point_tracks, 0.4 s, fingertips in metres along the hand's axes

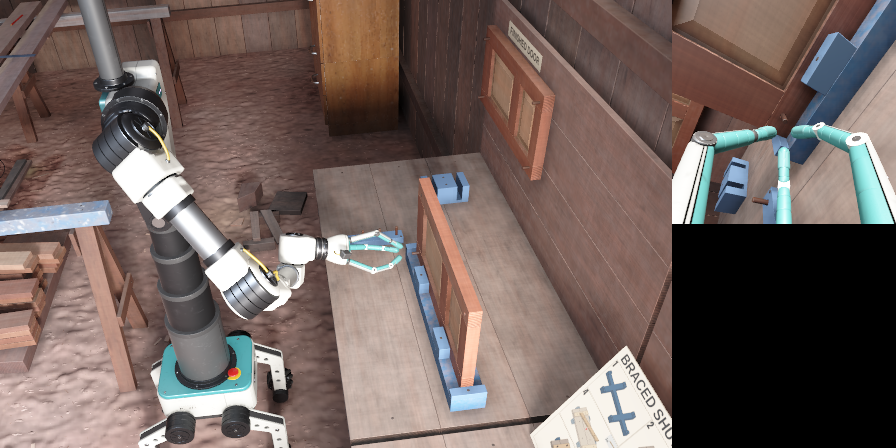R 168 76 1733, 97 5 25, -19 79 58, 22, tips 0 -17 199, 15 9 199, -15 9 199. Base. Camera 1972, -5 -78 -62
0: (354.4, 248.9, 1.703)
1: (398.0, 244.6, 1.721)
2: (394.2, 256.2, 1.745)
3 thumb: (0.000, -0.017, 0.199)
4 index: (0.015, 0.009, 0.199)
5 middle: (-0.015, 0.009, 0.199)
base: (0.000, 0.000, 0.000)

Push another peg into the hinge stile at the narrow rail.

0: (349.6, 231.3, 1.688)
1: (389.0, 236.0, 1.738)
2: (381.3, 247.1, 1.756)
3 thumb: (0.000, -0.018, 0.199)
4 index: (0.015, 0.008, 0.199)
